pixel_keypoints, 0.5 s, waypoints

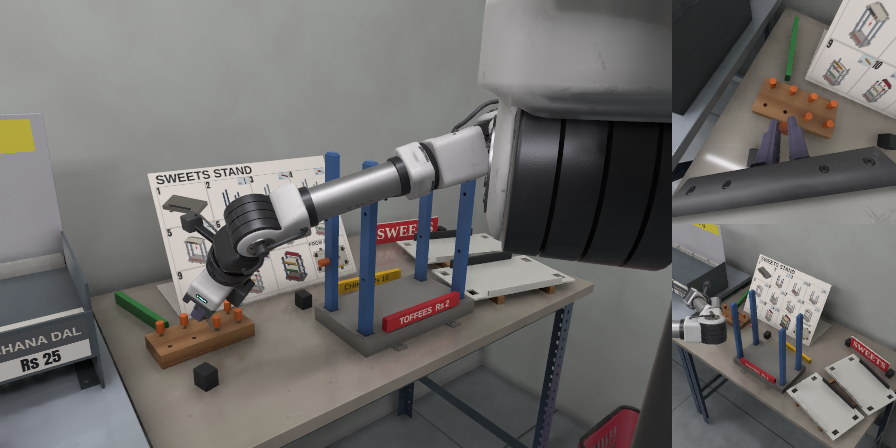R -212 135 740, -48 60 64, 37 -53 76, 12. Base. Camera 457, 1 -95 -31

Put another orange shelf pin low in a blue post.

R410551451417627485419611470 B500500500
